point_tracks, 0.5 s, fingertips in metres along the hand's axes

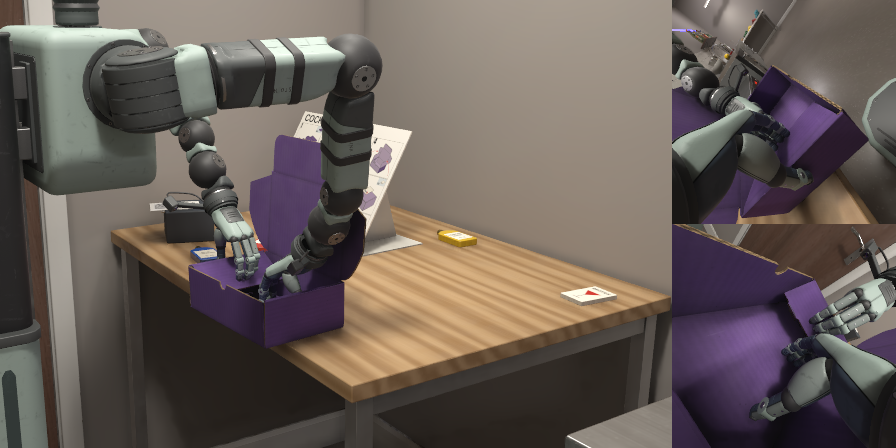R -94 152 1543, 1 95 30, -78 -19 60, 76, tips 13 -7 104, 18 82 106, 3 81 106, -11 81 102. L -188 87 1600, 3 98 21, -61 -15 78, 53, tips 13 -3 105, 18 -68 105, 3 -70 105, -10 -64 102. Base. Camera 1307, 1 -97 -25
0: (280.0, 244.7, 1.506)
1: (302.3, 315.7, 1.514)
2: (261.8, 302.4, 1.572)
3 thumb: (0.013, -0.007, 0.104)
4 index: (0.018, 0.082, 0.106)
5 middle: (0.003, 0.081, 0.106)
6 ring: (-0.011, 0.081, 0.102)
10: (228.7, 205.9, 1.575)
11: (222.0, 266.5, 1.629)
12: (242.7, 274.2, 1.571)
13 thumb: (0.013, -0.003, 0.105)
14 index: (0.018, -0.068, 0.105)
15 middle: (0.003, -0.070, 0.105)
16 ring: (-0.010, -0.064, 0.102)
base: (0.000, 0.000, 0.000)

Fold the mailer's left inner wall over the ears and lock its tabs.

0: (280.0, 244.9, 1.507)
1: (300.6, 315.4, 1.517)
2: (263.3, 303.1, 1.569)
3 thumb: (0.012, -0.001, 0.105)
4 index: (0.017, 0.081, 0.106)
10: (226.3, 211.2, 1.579)
11: (222.4, 272.5, 1.625)
12: (237.4, 278.2, 1.584)
13 thumb: (0.012, -0.012, 0.104)
14 index: (0.018, -0.063, 0.105)
15 middle: (0.003, -0.069, 0.105)
16 ring: (-0.010, -0.063, 0.102)
